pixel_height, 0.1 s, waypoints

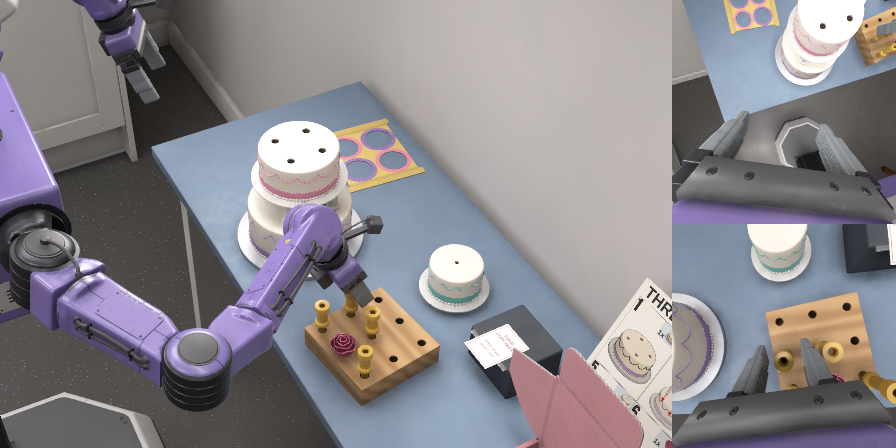R 42 1364 1271, 35 91 23, 55 -1 -84, 46. L -325 1140 1580, 36 93 0, 1 0 -100, 94. Base. Camera 1474, 0 69 72, 100 -1 0

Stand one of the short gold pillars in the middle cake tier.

R355294094500501500500 L152077333500500500500 B500500500
